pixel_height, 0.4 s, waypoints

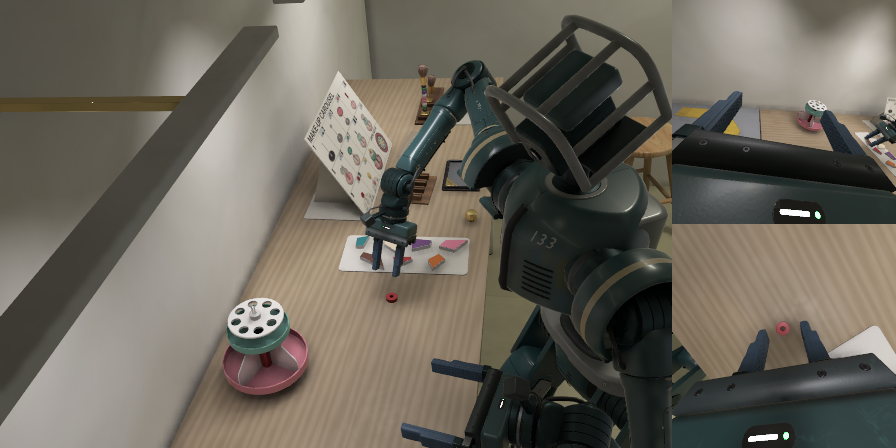R -11 1076 1286, -21 93 -31, -82 0 57, 44. L 31 777 644, -90 7 43, 43 0 90, 110. Base. Camera 1171, -7 59 81, 99 12 0

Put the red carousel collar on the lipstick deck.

R392266085500499500500 L425397394 B500500500
